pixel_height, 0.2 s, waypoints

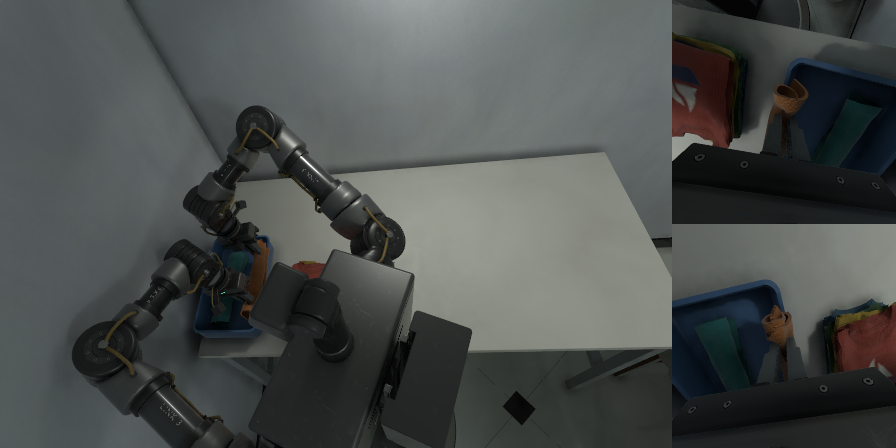R -390 957 563, 24 97 -1, 97 -24 -2, 9. L -395 957 405, 24 97 -1, -97 24 3, 8. Base. Camera 1074, -12 83 55, 99 14 0

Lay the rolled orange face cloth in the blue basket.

R252250117500500501496 L244298117499500502497 B500500500
